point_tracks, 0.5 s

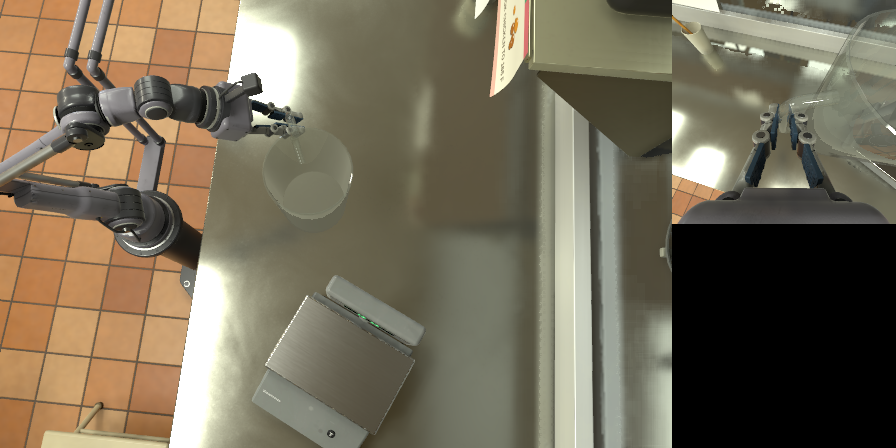R -76 -172 852, 76 2 65, 15 96 -21, 12. Camera 2092, 0 -22 -98
0: (228.1, 111.1, 0.775)
1: (289.8, 114.3, 0.856)
2: (292.3, 131.6, 0.849)

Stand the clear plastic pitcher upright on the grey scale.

0: (178.5, 152.7, 0.715)
1: (250.5, 156.5, 0.794)
2: (251.8, 168.3, 0.790)
